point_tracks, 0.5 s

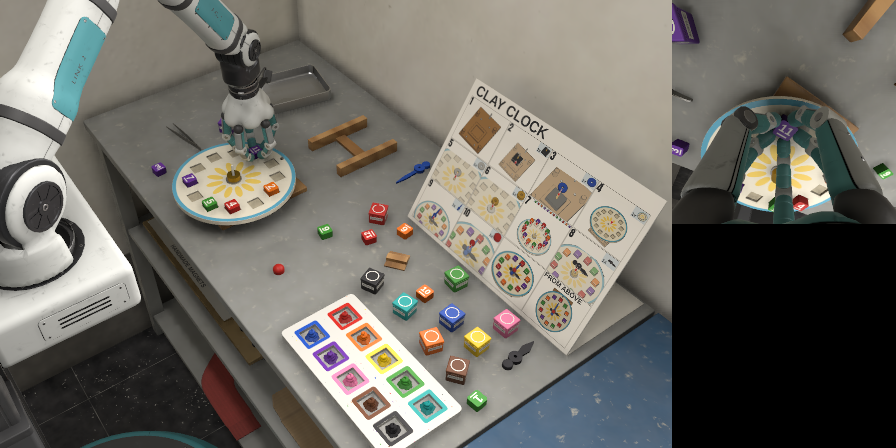R -171 -156 1624, 5 69 72, 26 69 -68, 22, tips 0 -19 147, 20 -6 147, 12 16 146, -11 15 147, -18 -6 146. Base. Camera 1838, -3 -73 -69
0: (245.4, 101.9, 1.537)
1: (251.0, 141.9, 1.638)
2: (254.9, 154.5, 1.609)
3: (0.000, -0.019, 0.147)
4: (0.020, -0.006, 0.147)
5: (0.012, 0.016, 0.146)
6: (-0.011, 0.015, 0.147)
7: (-0.018, -0.006, 0.146)
base: (0.000, 0.000, 0.000)

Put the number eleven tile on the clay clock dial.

0: (245.2, 101.7, 1.537)
1: (250.5, 140.6, 1.640)
2: (255.0, 155.4, 1.607)
3: (0.000, -0.023, 0.147)
4: (0.024, -0.007, 0.147)
5: (0.014, 0.019, 0.146)
6: (-0.014, 0.019, 0.147)
7: (-0.022, -0.008, 0.146)
